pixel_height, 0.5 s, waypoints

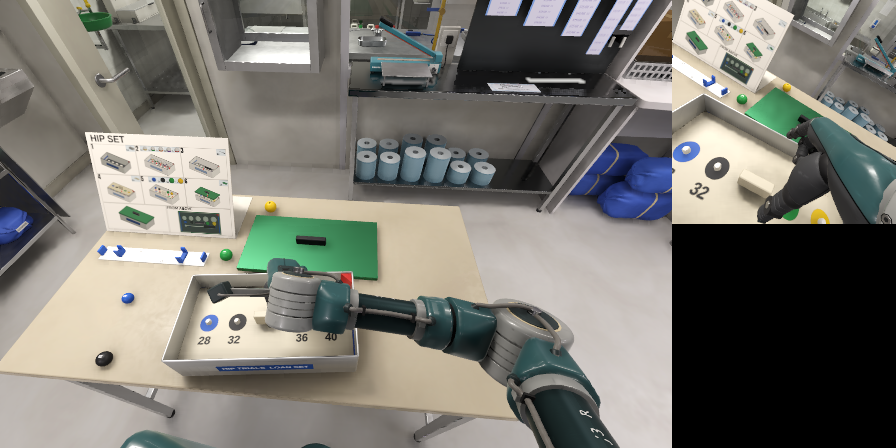R -133 546 291, -27 96 1, -7 -3 100, 70, tips 15 -10 124, 16 105 124, 6 44 77, -10 39 71, -21 38 66. Base. Camera 693, 0 74 67, 100 0 0

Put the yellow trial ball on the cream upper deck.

R281284159499505502484t500512501i500489501m500499497r500501495l500501494
